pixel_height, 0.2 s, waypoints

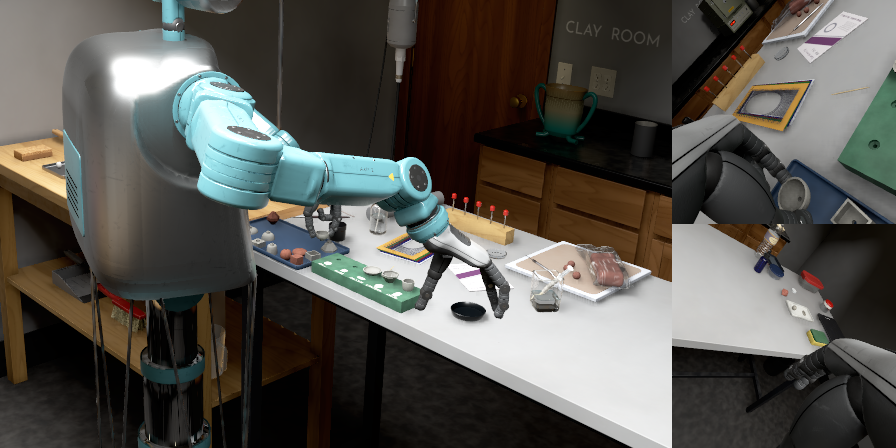R 216 607 1282, 0 100 1, 100 0 -2, 96, tips 15 -12 123, 21 106 124, 4 106 125. L 1 768 1990, -1 100 -5, -92 -3 -39, 17, tips 15 -24 124, 15 -68 125, 7 -44 71. Base. Camera 829, 1 35 94, 100 -4 0

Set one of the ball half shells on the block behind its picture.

R458304222 L332239059496500502485t500496499i500504499m500500500 B500500500
